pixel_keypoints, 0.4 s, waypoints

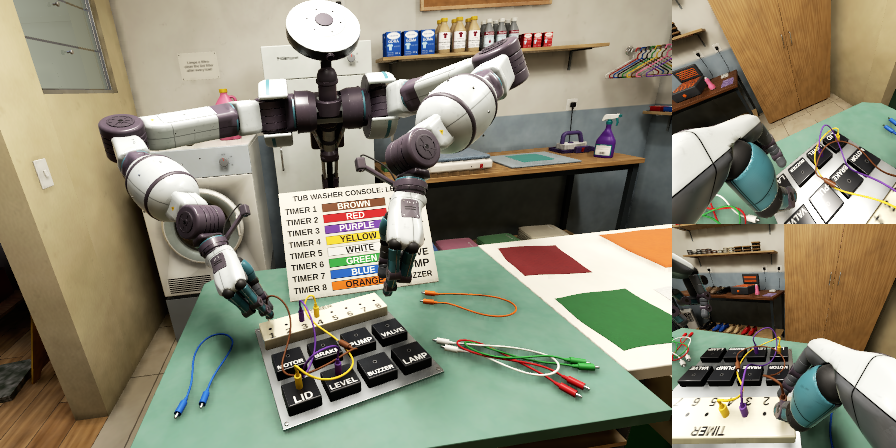R -155 188 805, 58 75 33, 10 34 -94, 0, tips 22 43 153, 26 69 155, 8 56 79. L 98 105 707, -18 89 41, -7 -43 90, 20, tips 21 -30 153, 23 -86 155, 8 -55 93. Base. Camera 536, -7 -93 -35

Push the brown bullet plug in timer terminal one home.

R396554483433609485432616484t505520493i503479491m500500500 L565497500548573494550586507t501495499i501506499m500500499 B500500500
